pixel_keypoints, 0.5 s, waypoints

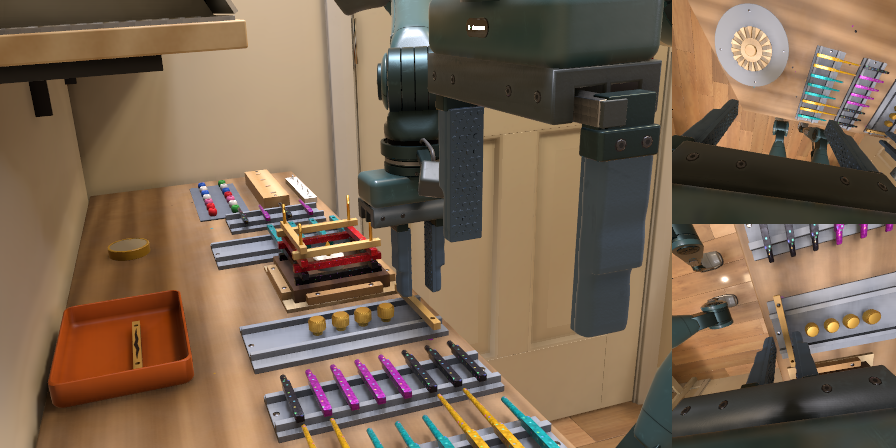R 87 60 695, 6 95 32, -95 14 -26, 22. L 89 14 319, 5 95 32, -28 -29 91, 110. Base. Camera 322, -6 -95 -32

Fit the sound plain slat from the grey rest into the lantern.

R576452511 B500500500
